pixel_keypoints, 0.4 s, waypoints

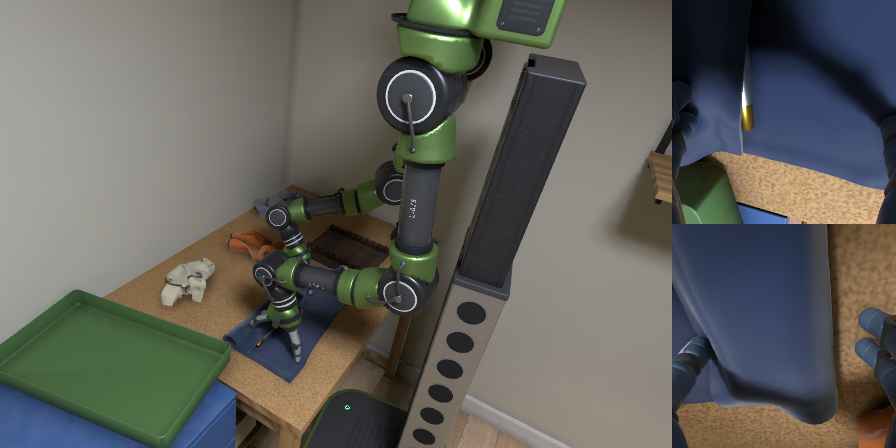R -133 186 1411, -13 84 53, -86 -36 36, 102, tips 0 -60 145, 12 59 147, -12 59 147. L -165 310 1190, -32 74 60, 81 54 -23, 126, tips 0 79 143, 12 -71 147, -12 -70 147. Base. Camera 939, 13 -84 -52

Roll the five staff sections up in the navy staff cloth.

R460541500472598501442576499t500500500i500500500m500500500 L449632501456696503419652499t500482506i500509502m500510502 B500500500
